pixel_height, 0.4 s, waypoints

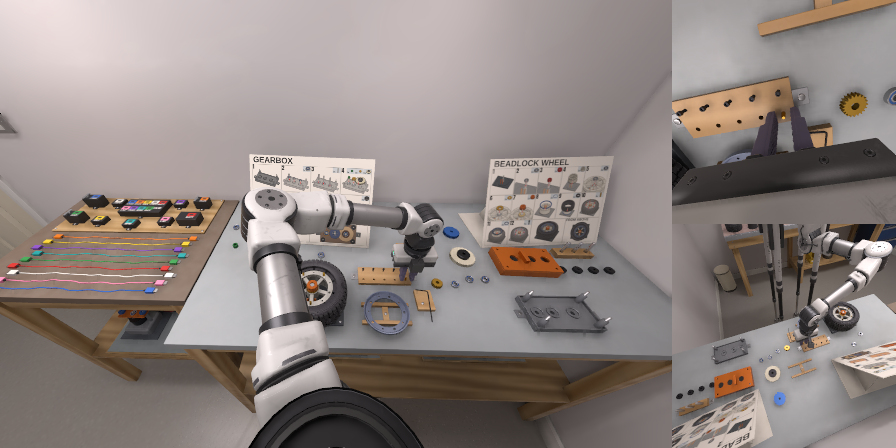R 213 598 431, 0 100 1, 100 0 0, 19. Base. Head 0 42. Camera 627, 0 67 74, 100 0 0

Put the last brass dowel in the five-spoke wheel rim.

R406275029500500500483 B500500500
